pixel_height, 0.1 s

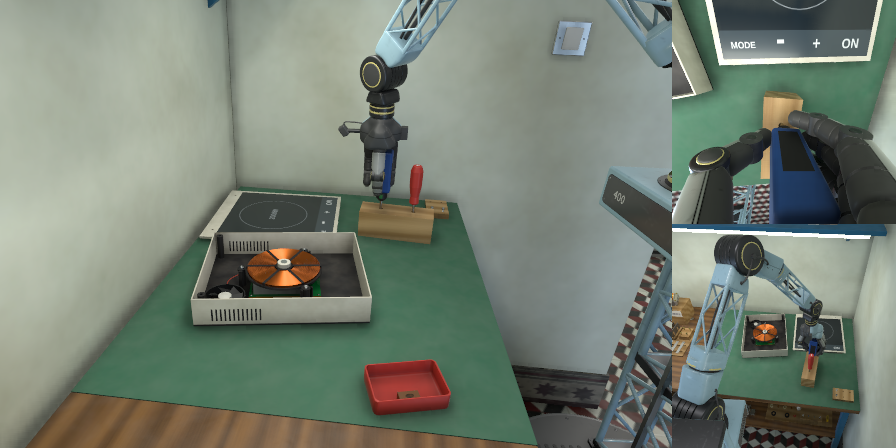R 125 414 1128, 4 99 9, 14 -10 99, 36, tips 0 -27 175, 30 14 173, 0 32 178, -30 31 178. Base. Camera 557, 2 43 90, 100 -4 0

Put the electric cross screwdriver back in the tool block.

R377182142500500500485t500513495i500499500m500490498r500490498 B500500500
